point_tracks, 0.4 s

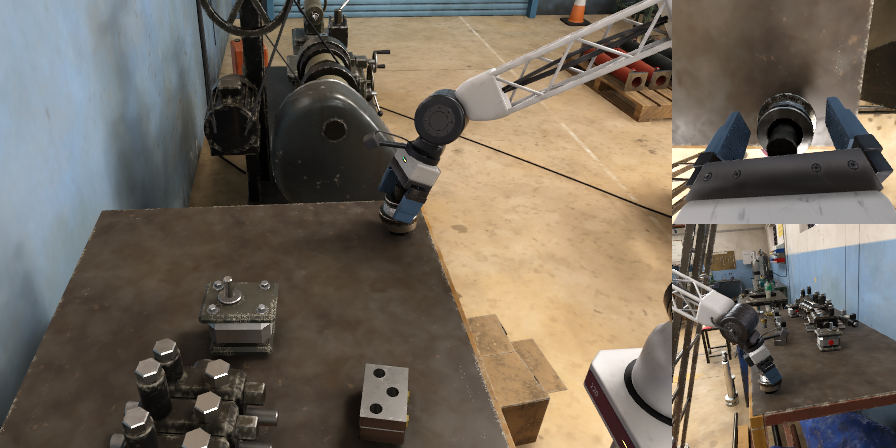R 118 -45 1132, -41 80 44, -21 -55 81, 94. Camera 1737, 1 -82 -57
0: (424.1, 147.7, 1.078)
1: (403.8, 215.7, 1.086)
2: (386.9, 185.4, 1.177)

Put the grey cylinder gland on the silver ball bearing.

0: (428.7, 136.9, 1.067)
1: (408.2, 205.7, 1.074)
2: (390.7, 175.9, 1.166)
